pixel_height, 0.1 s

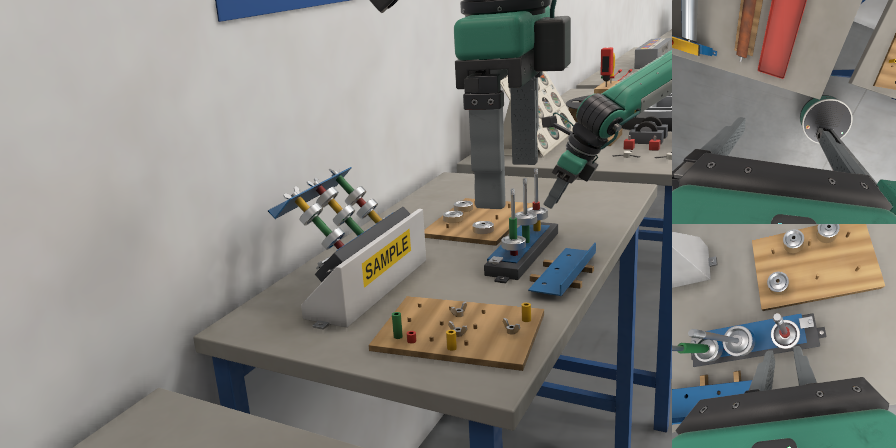R 422 505 1510, -40 88 25, 53 0 85, 28. L 121 158 557, 0 100 0, 43 0 90, 110. Base. Camera 611, -3 32 95, 99 10 0

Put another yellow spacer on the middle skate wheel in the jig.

R557205106500500500500 L510167454500500500500 B500500500
